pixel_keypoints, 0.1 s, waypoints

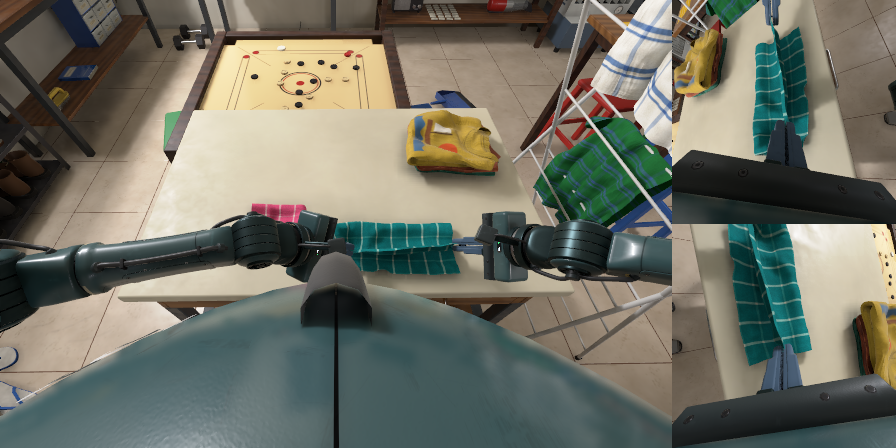R 242 41 598, -38 4 92, -1 -100 4, 2. L 19 48 588, 62 11 77, -24 97 5, 2. Base. Head 0 55. Camera 1352, 0 -57 -82

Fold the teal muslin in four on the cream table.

R679509505623515504622502503 L467499511508515511511503511 B500500500 E497497
